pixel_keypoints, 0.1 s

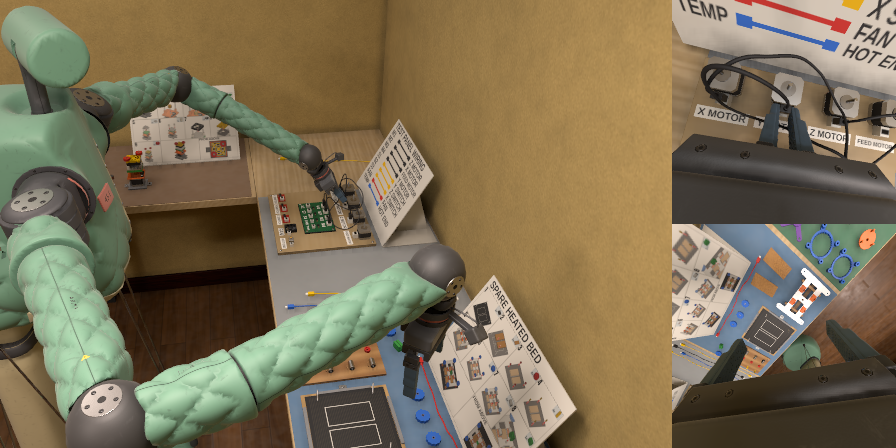R 152 246 1084, -2 83 56, -49 49 -72, 110. L 23 -95 2244, 55 62 55, 18 56 -81, 14. Base. Camera 1246, 2 -83 -56

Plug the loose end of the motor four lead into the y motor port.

R593634500 L487428502506464505506460500 B500500500
